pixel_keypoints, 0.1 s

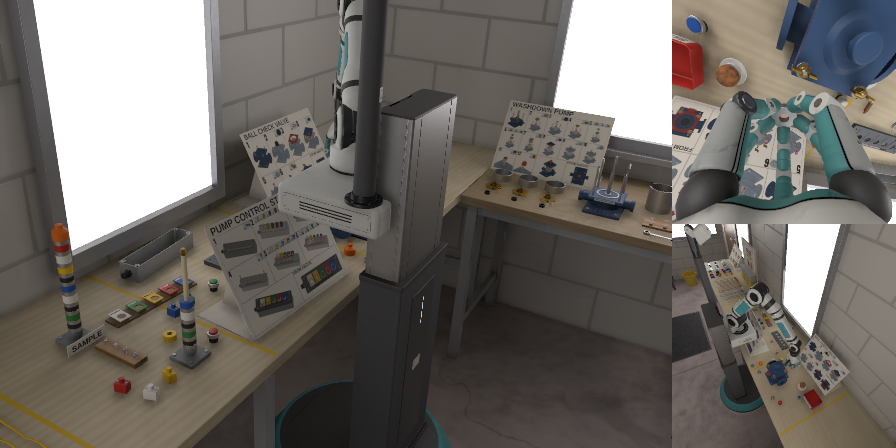R 17 -206 2211, -4 90 44, -90 15 -40, 25, tips 0 -20 146, 19 -7 146, 12 16 146, -13 17 146, -19 -5 146. Base. Camera 1744, 4 -90 -43

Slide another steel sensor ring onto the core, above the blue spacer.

R497351480499403479491404481t500515492i479508487m487483487r514482487l522506486 B500500500
